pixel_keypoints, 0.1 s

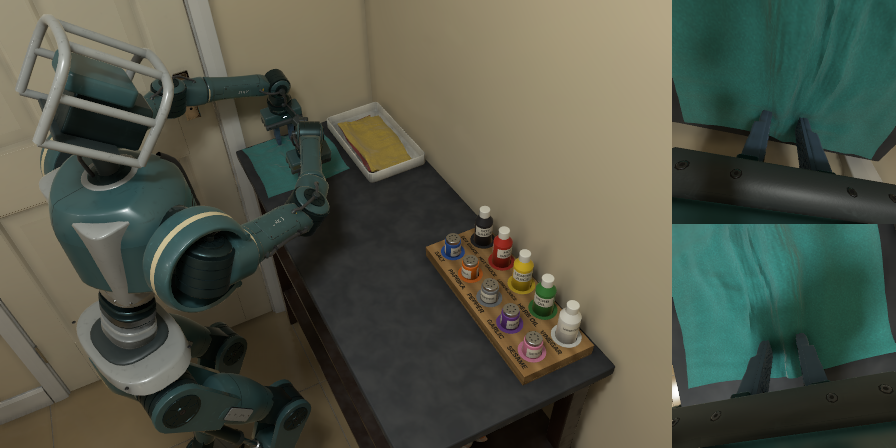R -78 -138 1724, -6 40 92, 91 -35 21, 29. L -151 -253 1857, 5 61 79, -91 35 -22, 28. Base. Camera 1897, -11 -72 -69

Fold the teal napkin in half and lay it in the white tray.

R473393502465429502478422501 L444328502443377502455370501 B500500500
